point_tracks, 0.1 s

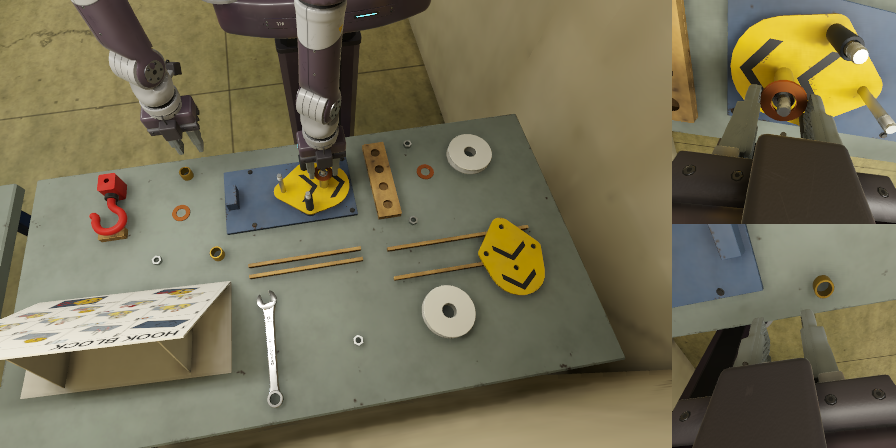R -319 -172 805, 1 39 92, -99 15 -5, 32. L -30 -124 846, 0 40 92, -98 16 -7, 42. Base. Camera 816, 0 -40 -92
0: (164.8, 106.6, 0.695)
1: (200.7, 142.5, 0.806)
2: (176.7, 145.8, 0.804)
10: (319.9, 136.6, 0.736)
11: (308.4, 170.8, 0.843)
12: (335.3, 166.7, 0.848)
base: (0.000, 0.000, 0.000)

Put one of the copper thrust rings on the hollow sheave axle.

0: (164.8, 106.5, 0.695)
1: (200.6, 142.5, 0.806)
2: (176.6, 145.7, 0.804)
10: (319.8, 137.5, 0.738)
11: (310.5, 171.2, 0.846)
12: (333.1, 167.7, 0.850)
